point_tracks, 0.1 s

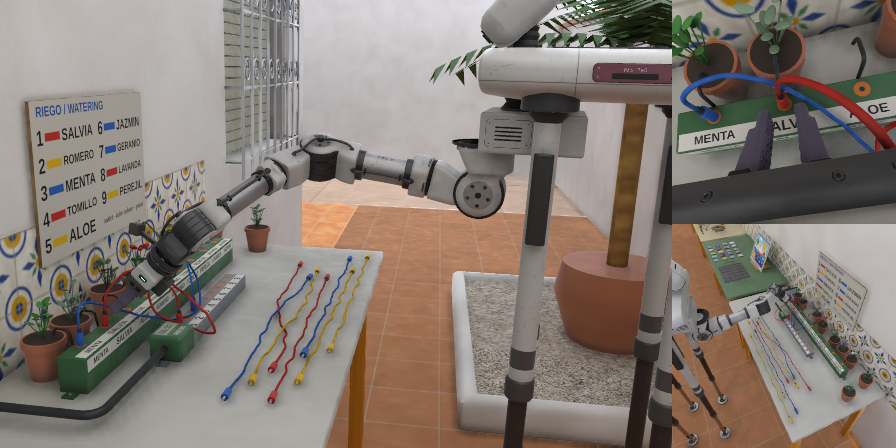R -429 159 1317, -71 66 26, 13 -24 96, 23. Base. Camera 592, 2 -97 -23
0: (158.0, 264.0, 1.286)
1: (114.9, 306.6, 1.296)
2: (124.5, 299.0, 1.337)
base: (0.000, 0.000, 0.000)

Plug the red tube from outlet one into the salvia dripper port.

0: (164.5, 248.0, 1.291)
1: (124.1, 294.6, 1.295)
2: (132.5, 286.8, 1.340)
